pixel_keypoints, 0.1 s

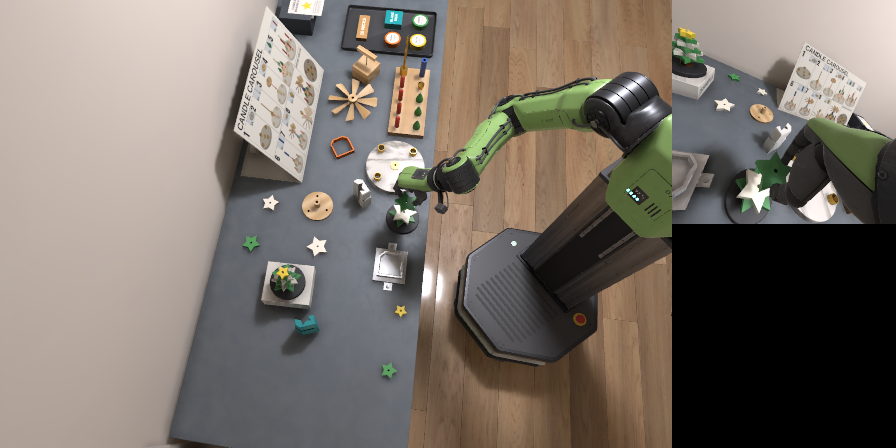R 192 -70 1345, 1 41 91, -85 -48 23, 18, tips 16 23 124, 15 67 125, 7 45 63, -10 43 56. Base. Camera 2164, -4 -37 -93

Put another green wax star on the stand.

R575430508573465509566460506t502518496i502483495m500500500r500500500 B500500500
